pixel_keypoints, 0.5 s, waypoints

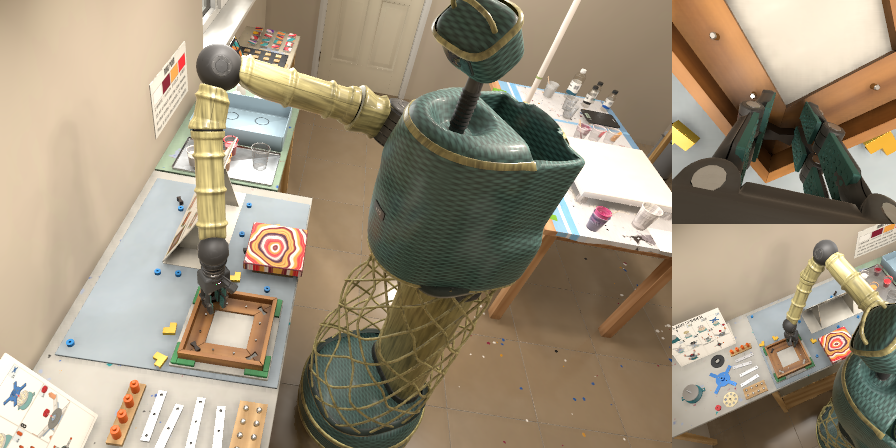R -376 240 1440, -17 73 67, -75 34 -56, 31. Base. Camera 2067, 16 -71 -68

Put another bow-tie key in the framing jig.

R377580503380614497375619509 B501500500
